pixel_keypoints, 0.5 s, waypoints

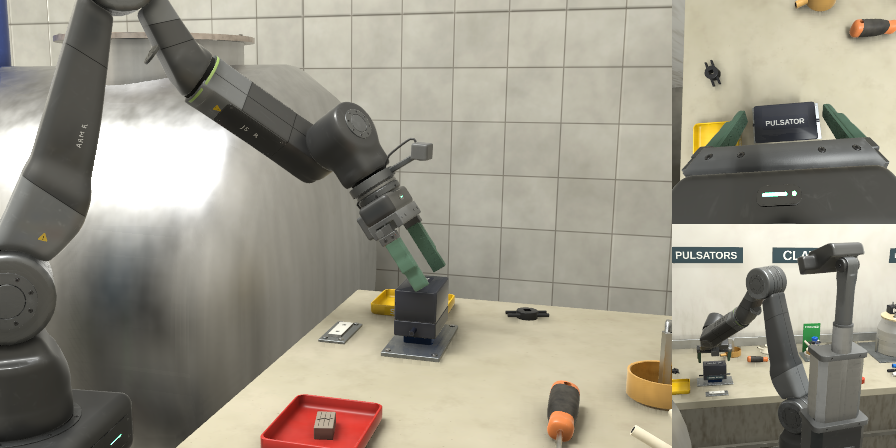R 127 65 1105, 53 85 -3, -31 16 -94, 110. Camera 367, 0 -98 -18

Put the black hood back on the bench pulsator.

R544397490600495491580520490
